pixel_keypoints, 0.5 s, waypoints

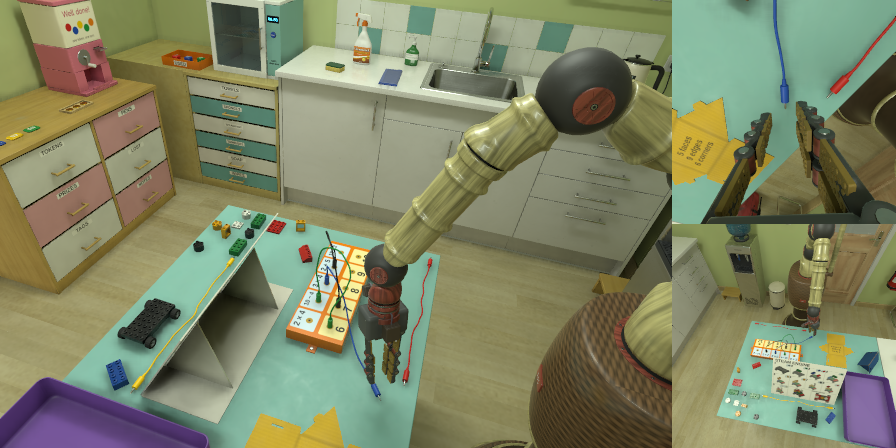R 96 324 913, 1 89 46, 94 -17 31, 30. Base. Camera 887, 6 -80 -60

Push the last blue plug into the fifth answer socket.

R537669559527731557544724554 B500500500
